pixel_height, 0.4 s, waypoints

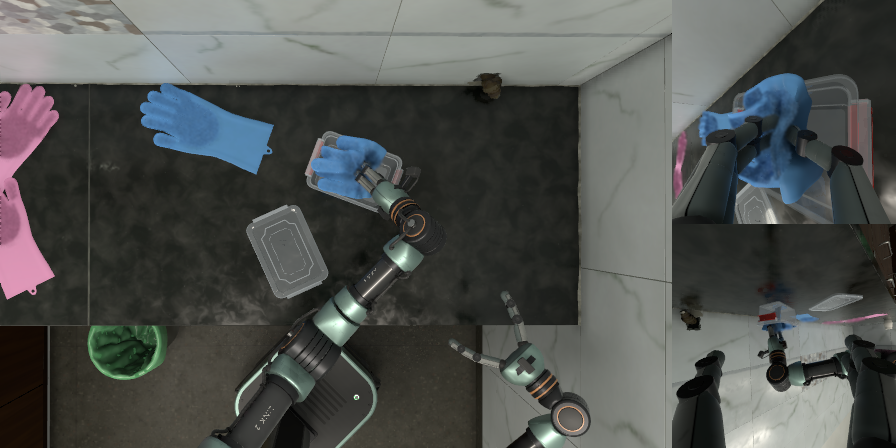R 317 1025 -201, -63 36 69, -74 0 -67, 126, tips 0 -76 146, 12 74 147, -12 73 147. L 88 1098 121, -38 73 58, 74 61 -28, 5, tips 0 9 143, 12 -12 146, -12 -15 146. Camera 1198, 1 100 0, 100 -1 0

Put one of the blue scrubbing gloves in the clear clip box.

R480321173t500500500i500500500m500500500 L366173062482497469495t500483491i500516493m500518492
